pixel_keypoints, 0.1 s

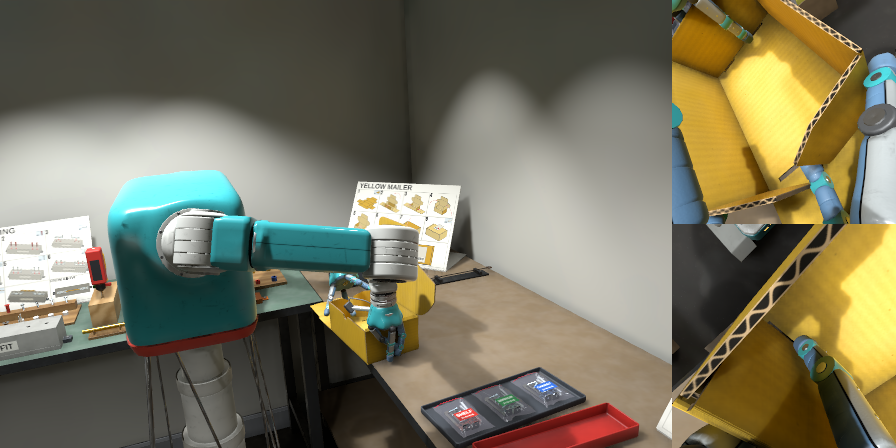R 120 301 1239, 9 96 27, 92 -18 34, 0, tips 0 23 109, 20 0 131, 0 25 128, -12 0 130. L 51 225 1432, 32 76 -56, -93 16 -32, 126, tips 0 81 120, 99 0 106, 0 -81 118, -28 0 124. Base. Camera 1461, -8 -96 -26

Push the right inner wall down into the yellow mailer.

R545620500548691502555687501t500502497i489500497m500499500r495500501 L503568499492631499542614499t500498500i500500500m500506502r499500500 B500500500
